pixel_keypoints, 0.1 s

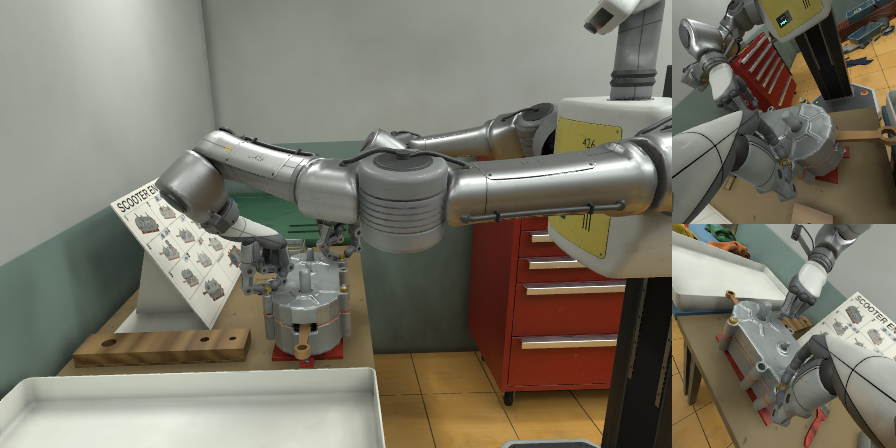R 11 68 959, 4 96 29, -90 16 -41, 3, tips 17 36 122, 19 65 123, 7 47 72, -11 44 64. L -122 117 823, 3 96 29, -79 20 -58, 3, tips 17 -37 122, 20 -65 124, 7 -47 72, -11 -44 64. Base. Camera 1243, -4 -95 -30

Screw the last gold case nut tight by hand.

R502464499508544507500552493t500497500i500504500m500500500r500500500 L425499500426602493435592507t499504500i499496499m500500503r500500502 B500500500
